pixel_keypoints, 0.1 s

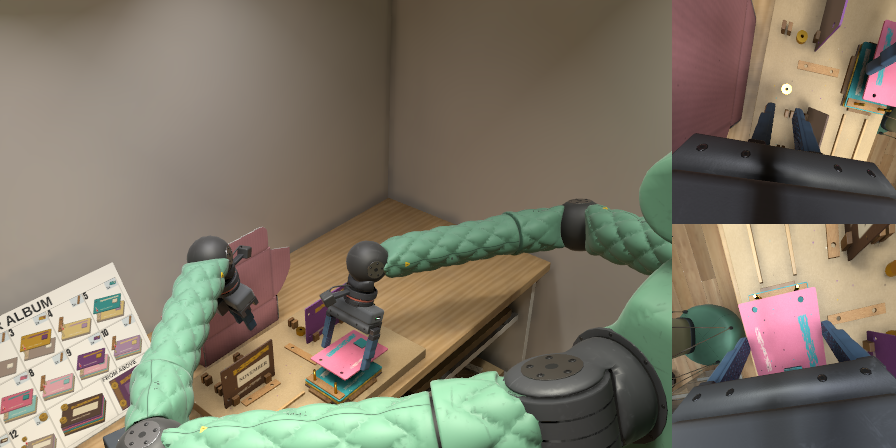R 21 273 1562, -21 94 27, -75 -34 57, 99. L -195 207 1582, 25 68 69, 74 33 -58, 25. Camera 1942, -2 -86 -51

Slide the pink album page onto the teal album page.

R520615499527709501489674498 L390591500
